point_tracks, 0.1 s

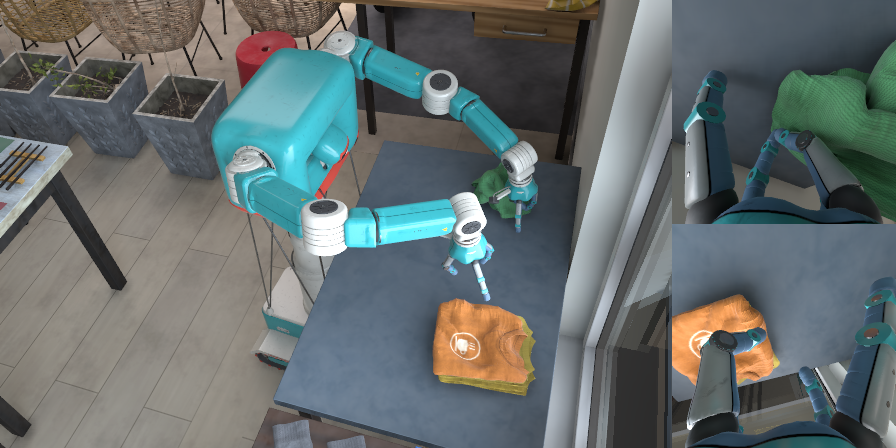R 307 96 1466, 20 54 82, 93 -36 1, 56, tips 0 -34 123, 96 0 108, 0 35 123, -96 0 108. L 524 -50 1775, 27 55 79, -92 -10 39, 0, tips 0 -5 120, 78 0 121, 0 -9 125, -77 0 121. Base. Camera 1369, -12 -66 -74
0: (466.0, 237.2, 1.369)
1: (452.2, 270.2, 1.466)
2: (482.5, 258.5, 1.467)
3: (0.000, -0.034, 0.123)
4: (0.096, 0.000, 0.108)
5: (0.000, 0.035, 0.123)
6: (-0.096, 0.000, 0.108)
10: (519.6, 179.5, 1.680)
11: (517.7, 205.0, 1.779)
12: (525.1, 205.6, 1.771)
13: (0.000, -0.005, 0.120)
14: (0.078, 0.000, 0.121)
15: (0.000, -0.009, 0.125)
16: (-0.077, 0.000, 0.121)
base: (0.000, 0.000, 0.000)

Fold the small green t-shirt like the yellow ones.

0: (466.0, 237.0, 1.369)
1: (452.1, 270.0, 1.466)
2: (482.5, 258.4, 1.467)
4: (0.096, 0.000, 0.109)
10: (519.4, 174.2, 1.676)
11: (513.7, 201.8, 1.775)
12: (526.8, 202.9, 1.761)
13: (0.000, 0.024, 0.123)
14: (0.094, 0.000, 0.111)
15: (0.000, -0.024, 0.122)
16: (-0.092, 0.000, 0.112)
